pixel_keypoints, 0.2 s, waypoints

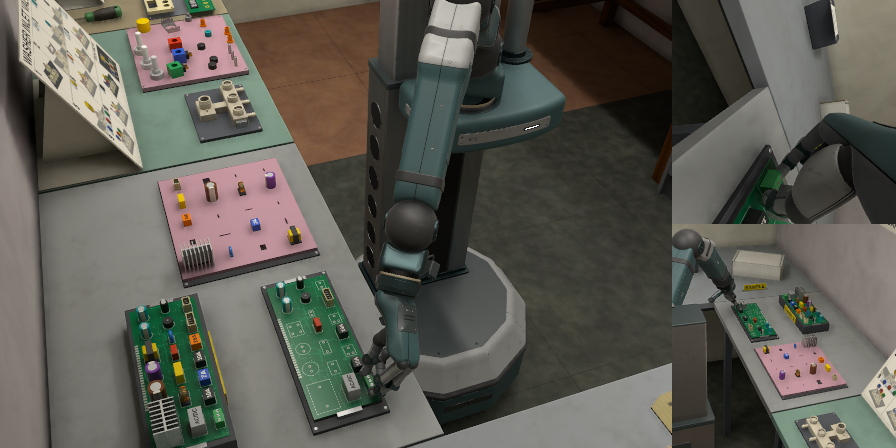R 51 230 1052, -51 73 46, 32 65 -69, 8, tips 15 31 124, 15 63 125, 7 45 62. Base. Camera 909, 0 -74 -67

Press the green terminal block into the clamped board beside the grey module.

R579655504531726502537742507t502518494i503481494m500500501 B500500500
